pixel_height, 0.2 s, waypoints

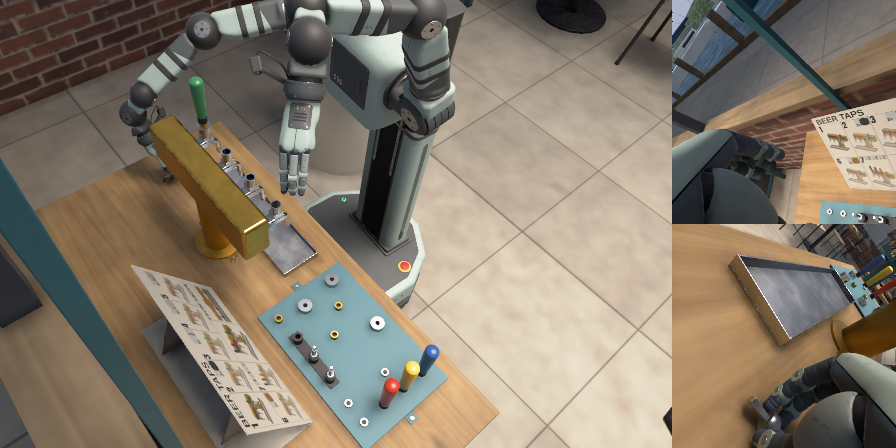R -385 1232 1039, 0 100 0, 79 0 -61, 10, tips 13 26 104, 20 50 105, 5 48 105, -8 34 49. L -28 695 610, -1 100 0, 9 1 100, 81, tips 13 10 103, 18 -89 104, 3 -89 105, -11 -90 102. Base. Camera 1237, 5 81 58, 100 -7 0

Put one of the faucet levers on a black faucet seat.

R172171005500500500490t500510497i499494498m501495498r500501498 L290165542 B500500500
